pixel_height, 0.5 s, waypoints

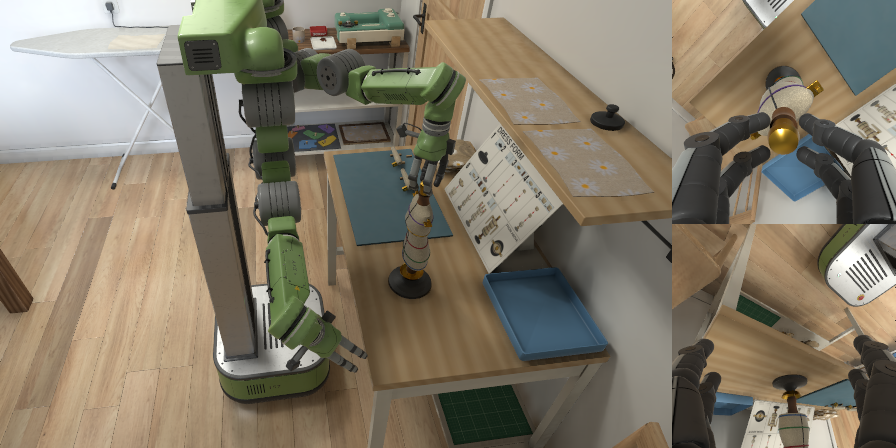R 1 928 628, 30 86 42, -75 -6 66, 126, tips 18 -74 147, 18 74 147, -18 74 147, -18 -74 147. L 224 686 915, 0 100 0, 54 0 84, 26, tips 18 21 146, 18 -21 146, -18 -21 147, -18 21 147. Base. Camera 1049, 0 67 75, 100 -1 0

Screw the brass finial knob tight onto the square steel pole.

Ri500500500m500500500r500500500 L426183364499362500501t500501500i500499500m500500500r500500500 B500500500
